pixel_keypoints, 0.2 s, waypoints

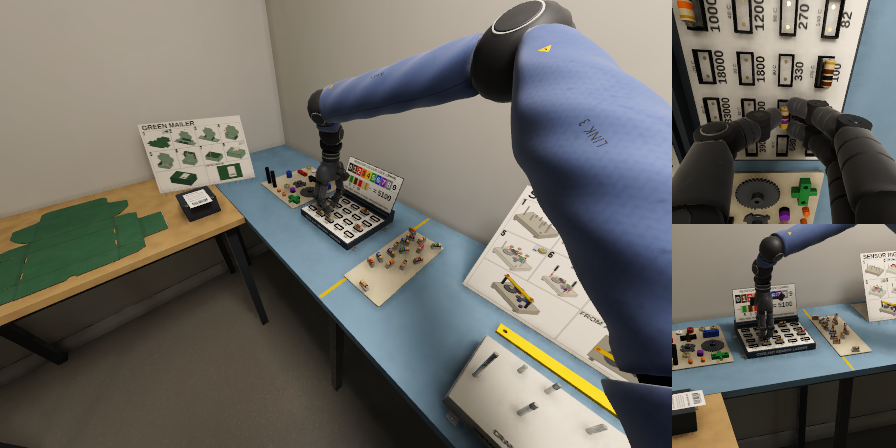R -24 -75 869, -3 80 60, -77 36 -53, 4, tips 0 -13 176, 15 12 178, -15 13 178. Camera 539, 0 -78 -62

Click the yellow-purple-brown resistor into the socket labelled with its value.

R493425497494468494492469501t500523489i500480491m500482492
